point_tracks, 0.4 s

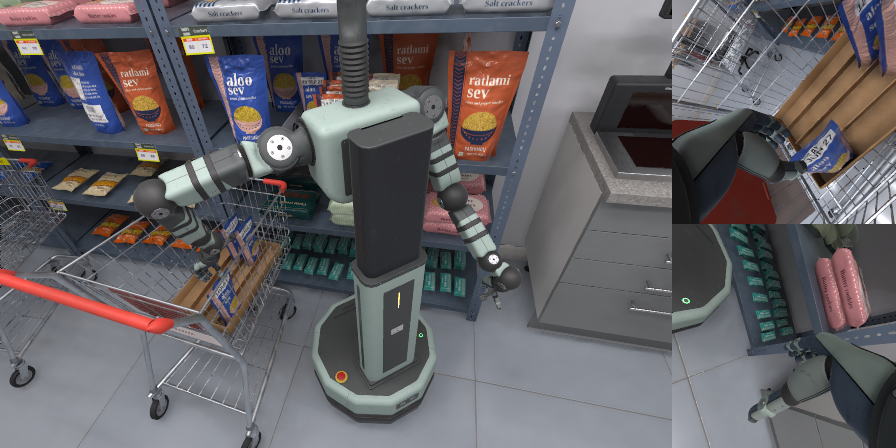R 539 251 1257, 28 79 55, -13 -54 83, 81, tips 13 -10 103, 18 89 104, 3 90 105, -11 90 102. L -418 179 1248, 24 75 61, 92 3 -40, 38, tips 12 -14 105, 18 -65 105, 3 -65 105, -10 -65 102. Base. Camera 1631, -8 -74 -67
0: (488.9, 270.6, 1.191)
1: (497.7, 305.8, 1.215)
2: (483.5, 285.4, 1.299)
3: (0.013, -0.010, 0.103)
4: (0.018, 0.089, 0.104)
5: (0.003, 0.090, 0.105)
6: (-0.011, 0.090, 0.102)
10: (197.4, 250.3, 1.175)
11: (220.5, 275.6, 1.237)
12: (207.3, 274.2, 1.260)
13: (0.012, -0.014, 0.105)
14: (0.018, -0.065, 0.105)
15: (0.003, -0.065, 0.105)
16: (-0.010, -0.065, 0.102)
base: (0.000, 0.000, 0.000)

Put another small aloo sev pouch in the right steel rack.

0: (488.9, 270.6, 1.191)
1: (497.8, 305.9, 1.215)
2: (483.5, 285.4, 1.299)
10: (201.8, 260.3, 1.208)
11: (224.3, 284.6, 1.268)
12: (211.4, 283.2, 1.292)
13: (0.013, -0.014, 0.105)
